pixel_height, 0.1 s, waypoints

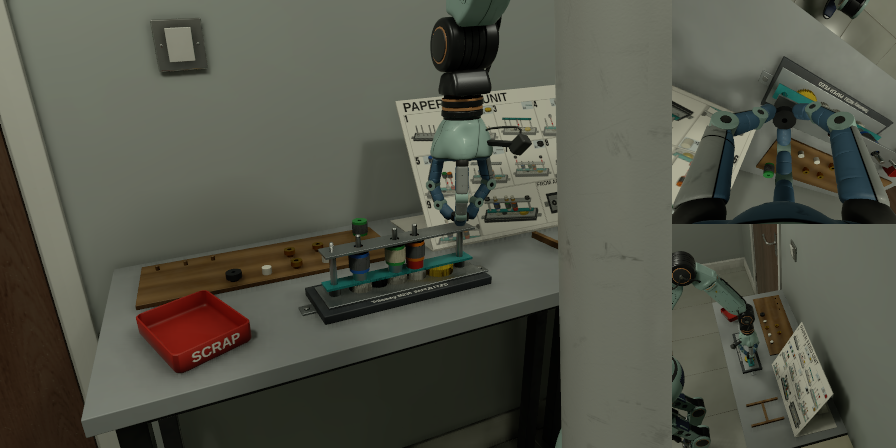R 181 248 710, 0 100 0, -95 0 -31, 22, tips 0 -19 146, 17 10 146, -16 9 146. Base. Camera 357, -2 34 94, 100 7 0

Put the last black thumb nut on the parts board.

R459211112500489500486t500512495i483491491m516492491 B501500500
